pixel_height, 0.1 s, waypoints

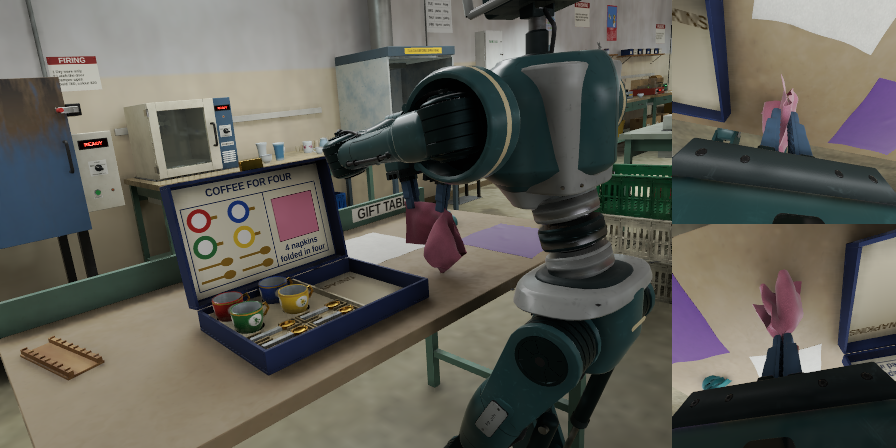R 238 275 1192, -12 98 15, -77 0 -64, 2. L 178 276 1261, 11 98 -14, 77 1 64, 11. Base. Camera 449, -2 24 97, 100 10 0

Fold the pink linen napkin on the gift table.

R438207171500499500503 L410204171500499500494 B500500500
